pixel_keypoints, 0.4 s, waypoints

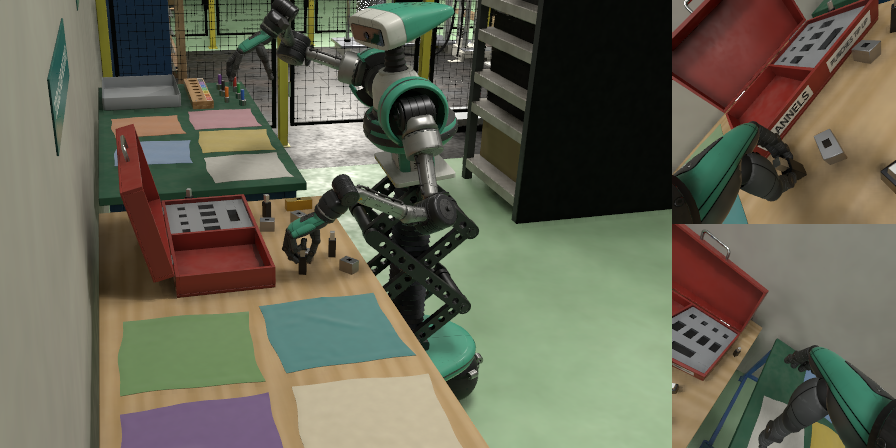R -251 -436 2359, -2 91 41, -98 6 -19, 96, tips 15 -12 123, 21 106 124, 4 106 125, -13 107 122, -28 104 102. L -86 84 2016, -3 91 41, 100 6 -6, 15, tips 15 -30 124, 23 -60 125, 7 -60 125, -10 -40 60, -21 -41 54. Base. Camera 951, 2 -91 -41

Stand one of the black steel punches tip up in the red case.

R414219500 L465453490468520491461518491t502478493i498511496m499511496r500500498l500499497 B500500500
